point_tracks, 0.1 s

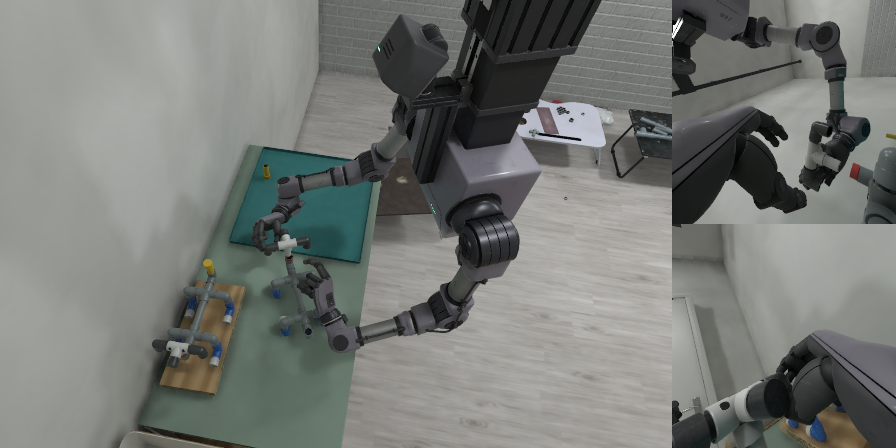R -213 72 1419, 11 89 -45, -79 -20 -58, 25, tips 12 28 123, 23 71 127, 5 66 128, -12 43 55, -28 40 51. L -96 156 1373, -77 -46 44, -32 88 35, 73, tips 14 -3 124, 24 -91 125, 5 -91 126, -11 -40 66, -27 -38 59. Base. Camera 1428, 3 -57 -82
0: (266.3, 212.7, 1.473)
1: (274.0, 246.9, 1.432)
2: (261.6, 244.5, 1.406)
3: (0.012, 0.028, 0.123)
4: (0.023, 0.071, 0.127)
5: (0.005, 0.066, 0.128)
6: (-0.012, 0.043, 0.055)
7: (-0.028, 0.040, 0.051)
10: (334.0, 294.2, 1.320)
11: (299.6, 286.2, 1.390)
12: (308.3, 260.9, 1.357)
13: (0.014, -0.003, 0.124)
14: (0.024, -0.091, 0.125)
15: (0.005, -0.091, 0.126)
16: (-0.011, -0.040, 0.066)
17: (-0.027, -0.038, 0.059)
base: (0.000, 0.000, 0.000)

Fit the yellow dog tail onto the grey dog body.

0: (266.3, 212.7, 1.473)
1: (272.0, 246.6, 1.428)
2: (263.7, 245.0, 1.411)
3: (0.018, 0.055, 0.113)
4: (0.021, 0.055, 0.123)
5: (0.005, 0.054, 0.123)
10: (334.1, 294.2, 1.320)
11: (299.6, 286.2, 1.390)
12: (308.4, 260.8, 1.357)
13: (0.015, -0.003, 0.124)
14: (0.025, -0.091, 0.125)
16: (-0.012, -0.040, 0.065)
